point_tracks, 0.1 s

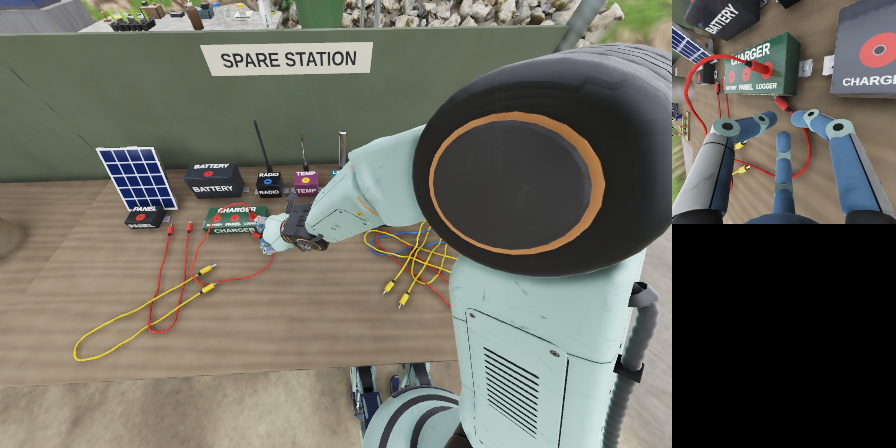R -197 29 633, -62 9 78, 58 71 39, 20, tips 0 -18 147, 16 9 147, -16 9 147. Base. Head -3 54. Camera 581, 0 -58 -81
0: (284.5, 230.5, 0.540)
1: (260.4, 228.3, 0.625)
2: (270.4, 238.2, 0.641)
3: (0.000, -0.018, 0.147)
4: (0.016, 0.009, 0.147)
5: (-0.016, 0.009, 0.147)
base: (0.000, 0.000, 0.000)
head: (-0.050, 0.949)

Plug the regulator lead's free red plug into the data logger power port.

0: (284.0, 229.9, 0.548)
1: (259.7, 228.4, 0.632)
2: (269.7, 238.0, 0.648)
head: (-0.052, 0.947)
